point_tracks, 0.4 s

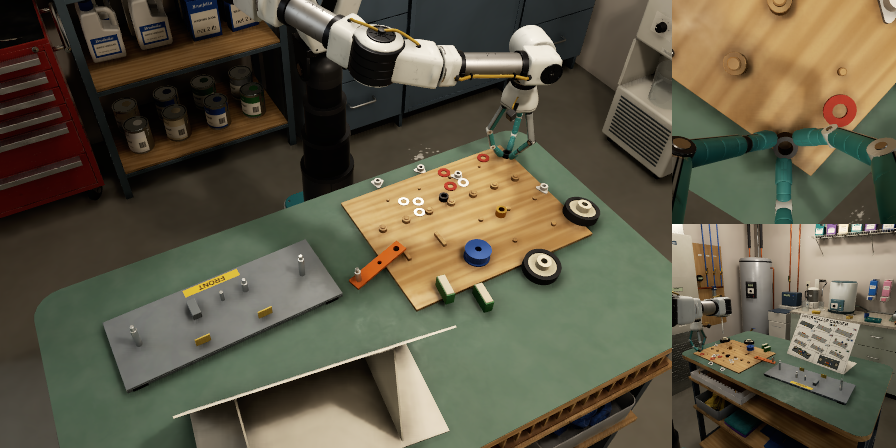R 423 -177 1584, 2 68 73, -56 -60 57, 16, tips 0 -13 199, 13 8 199, -13 7 199. Base. Camera 1066, -2 -68 -73
0: (515.7, 111.8, 1.496)
1: (511.8, 155.2, 1.573)
2: (501.4, 147.4, 1.594)
3: (0.000, -0.013, 0.199)
4: (0.013, 0.008, 0.199)
5: (-0.013, 0.007, 0.199)
base: (0.000, 0.000, 0.000)

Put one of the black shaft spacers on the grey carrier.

0: (517.0, 95.8, 1.457)
1: (510.7, 139.4, 1.538)
2: (504.5, 134.9, 1.550)
3: (0.000, -0.005, 0.196)
4: (0.001, 0.000, 0.194)
5: (0.000, 0.001, 0.194)
